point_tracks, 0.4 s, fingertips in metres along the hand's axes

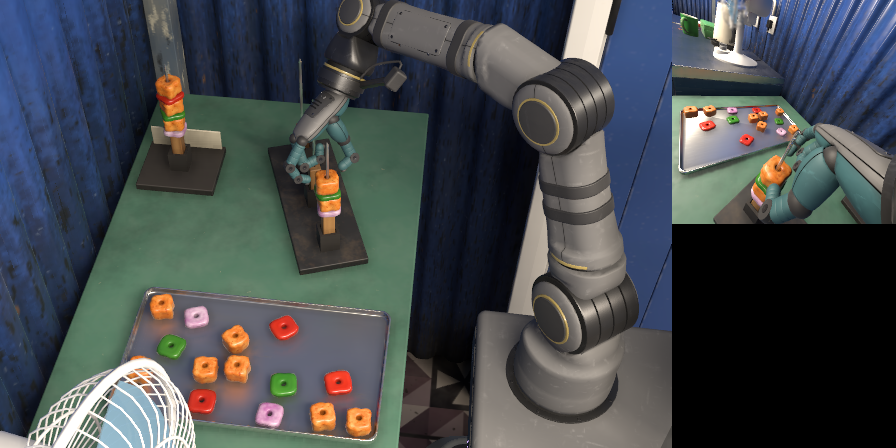R -14 -61 1268, 19 88 43, -89 34 -30, 26, tips 13 12 91, 13 66 92, 6 36 58. Base. Camera 1814, 0 -68 -74
0: (306.5, 92.8, 1.217)
1: (339.8, 171.9, 1.275)
2: (308.9, 182.9, 1.261)
3 thumb: (0.013, 0.012, 0.091)
4 index: (0.013, 0.066, 0.092)
5 middle: (0.006, 0.036, 0.058)
base: (0.000, 0.000, 0.000)

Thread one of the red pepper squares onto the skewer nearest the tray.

0: (305.9, 61.8, 1.143)
1: (341.3, 147.3, 1.202)
2: (307.4, 158.8, 1.188)
3 thumb: (0.013, 0.011, 0.091)
4 index: (0.014, 0.067, 0.092)
5 middle: (0.006, 0.036, 0.062)
